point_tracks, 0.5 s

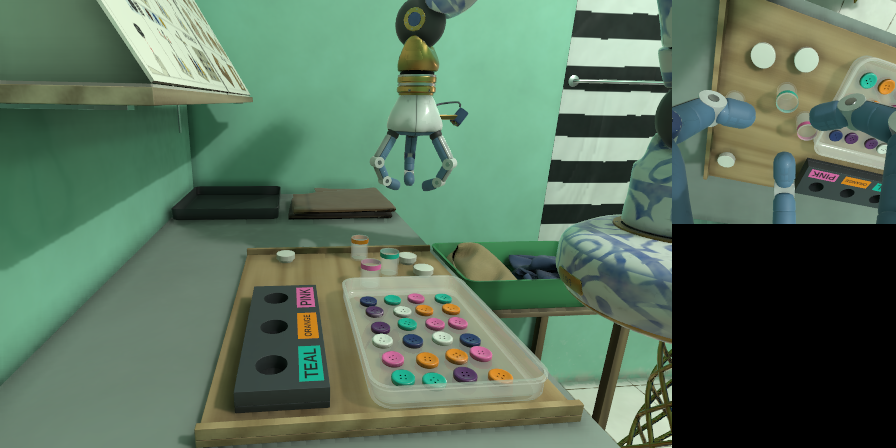R 124 -60 690, -1 96 29, -12 28 -95, 44, tips 0 -31 134, 25 14 132, -25 15 132. Base. Camera 1092, 2 -96 -28
0: (413.7, 112.9, 0.656)
1: (408.1, 183.5, 0.721)
2: (410.1, 191.2, 0.660)
3: (0.000, -0.031, 0.134)
4: (0.025, 0.014, 0.132)
5: (-0.025, 0.015, 0.132)
base: (0.000, 0.000, 0.000)

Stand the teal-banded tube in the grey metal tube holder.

0: (397.7, 142.1, 0.652)
1: (393.9, 210.5, 0.717)
2: (393.4, 220.7, 0.656)
3: (0.000, -0.030, 0.132)
4: (0.026, 0.015, 0.133)
5: (-0.026, 0.015, 0.133)
